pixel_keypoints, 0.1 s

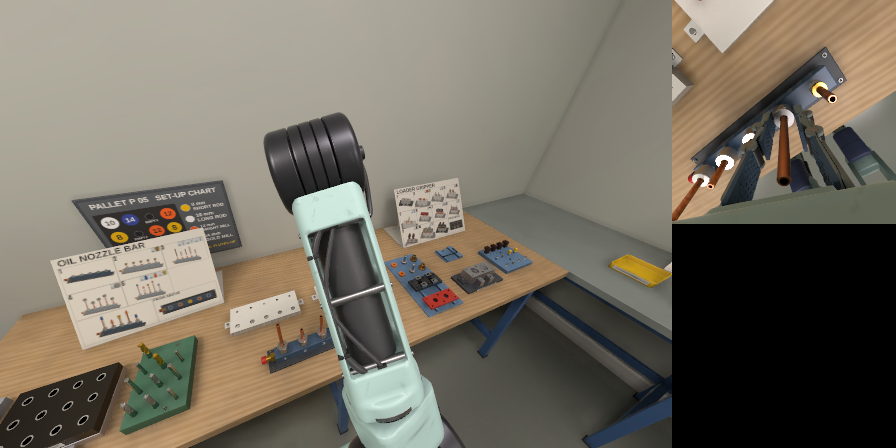R 13 314 720, 0 83 56, 100 2 -3, 30. Base. Camera 740, 0 -83 -55

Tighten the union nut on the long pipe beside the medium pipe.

R503608501500641506506646496 B500500500
